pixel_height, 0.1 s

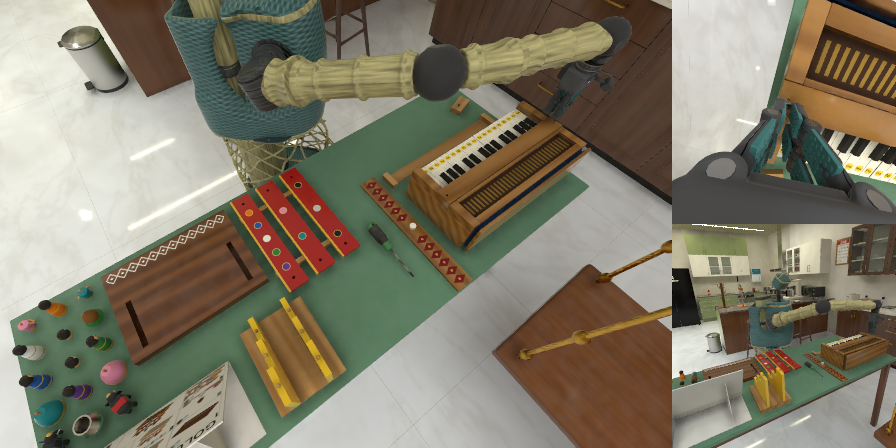R 674 718 805, 0 100 0, -81 0 -59, 8. Base. Camera 890, -1 87 49, 100 1 0

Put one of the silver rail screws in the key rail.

R553110167500500500492 B500500500
